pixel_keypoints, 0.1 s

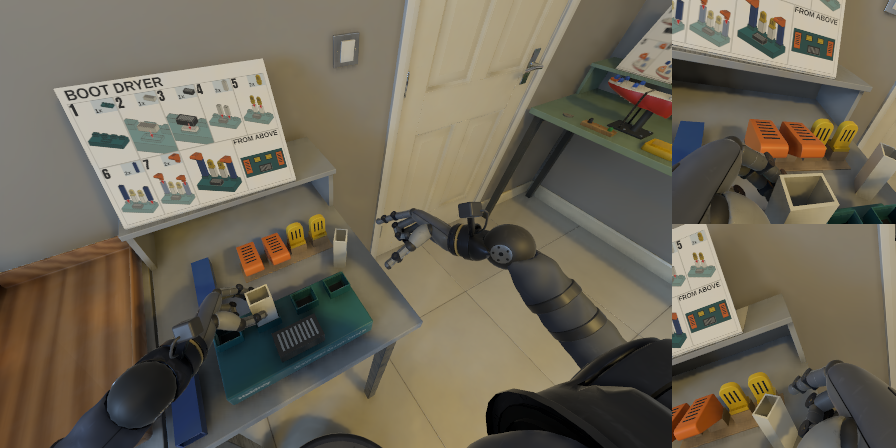R 103 35 586, -82 42 39, -5 -72 69, 71, tips 15 -12 123, 15 105 123, 6 43 74, -10 40 66, -21 39 59. L -157 162 553, 69 12 72, 50 64 -58, 27, tips 15 -26 124, 21 -68 125, 3 -68 126, -10 -40 66, -22 -39 60. Base. Camera 640, 0 -69 -73

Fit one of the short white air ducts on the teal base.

R603486500552551496544499503t500500500i505501501m499508526r500500499l500500500 L357630500423630508417610492t501485496i500508498m500509497r500500500l500500500 B500500500
